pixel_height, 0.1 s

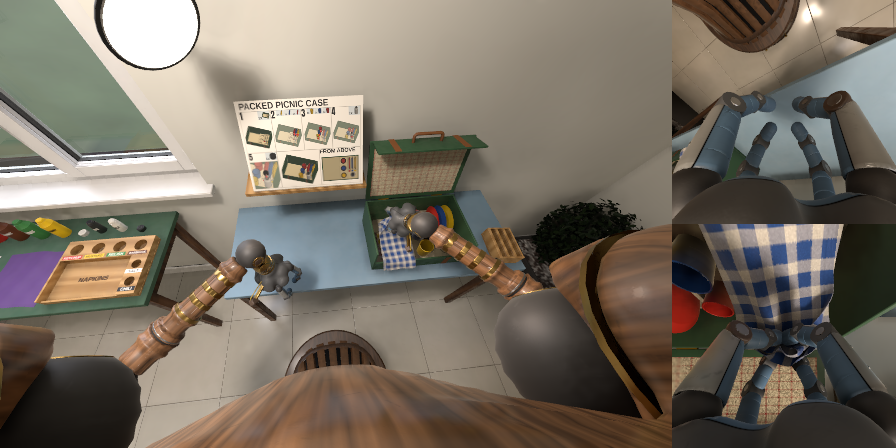R 257 815 554, -7 77 63, -77 -45 46, 5, tips 0 -14 173, 10 -4 172, -1 11 172, -9 1 172. L -192 859 276, 17 98 2, -92 17 -37, 40, tips 0 30 179, 29 0 179, 0 -29 179, -29 0 179. Base. Camera 1006, 0 84 54, 100 0 0

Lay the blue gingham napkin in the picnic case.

R392214182495500499495t500518487i474505479m500471478r527499479 L286282148500500500501t500500500i500500500m500500500r500500500 B500500500
